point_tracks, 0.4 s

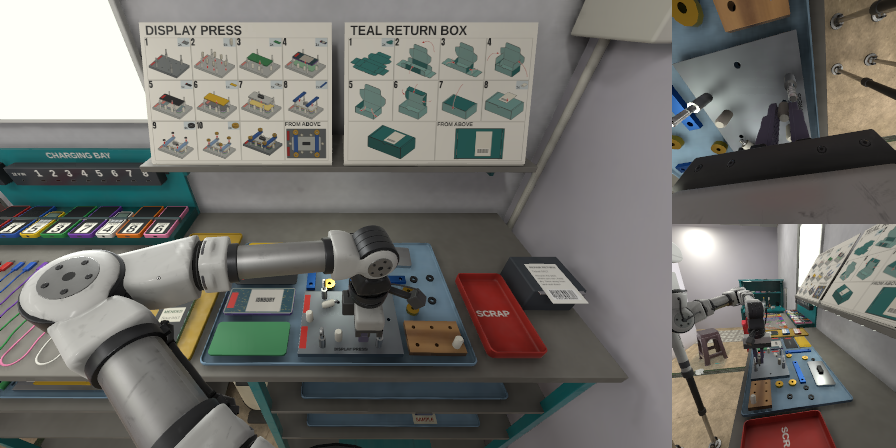R 55 220 554, -1 79 61, 0 61 -79, 15. Base. Head 0 38. Camera 562, 0 -79 -62
0: (366.7, 293.2, 0.481)
1: (361.3, 322.5, 0.568)
2: (362.7, 338.1, 0.540)
base: (0.000, 0.000, 0.000)
head: (0.001, 0.665)

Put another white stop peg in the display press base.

0: (366.4, 296.6, 0.487)
1: (361.3, 326.8, 0.571)
2: (362.4, 338.8, 0.549)
